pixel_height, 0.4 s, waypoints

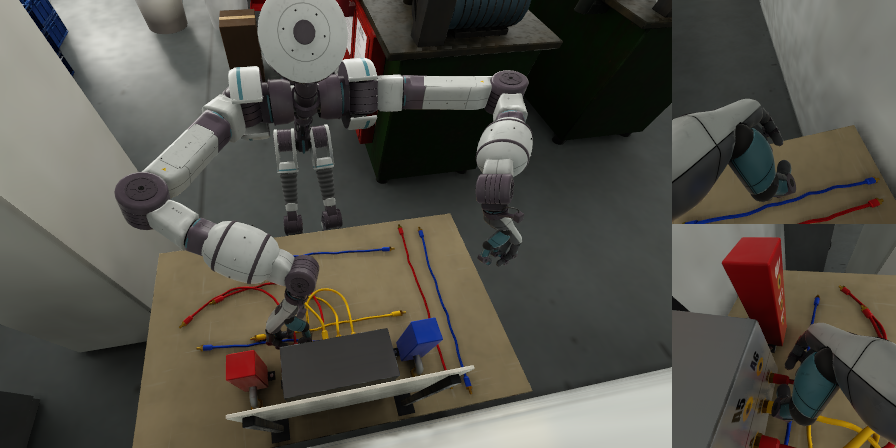R -94 994 232, 37 82 -44, -93 37 -9, 16, tips 24 32 133, 25 84 135, 9 54 93. L 498 868 442, -26 80 -55, -89 -41 -18, 16, tips 24 -32 134, 25 -84 135, 9 -55 93. Base. Camera 1069, 2 83 56, 100 -3 0

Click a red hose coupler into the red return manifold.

R280326107500508504501t500500500i500501500m499500500 L491264201500500500501t500501500i500500500m500500500 B500500500
